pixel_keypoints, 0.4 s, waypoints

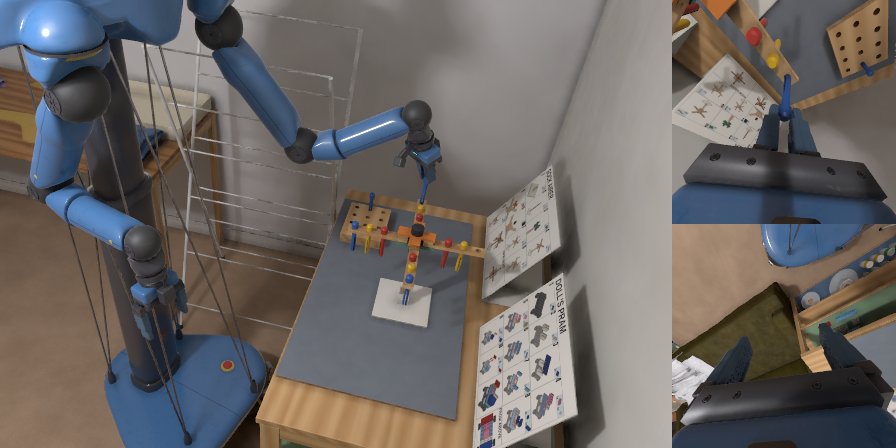R -398 223 1327, 4 83 56, 58 -48 66, 94. L 255 -134 1589, 24 61 75, -53 -56 63, 18. Base. Camera 2004, 7 -78 -63

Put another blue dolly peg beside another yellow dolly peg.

R318583500310663500348620500 L583384512587428507591433514 B500500500
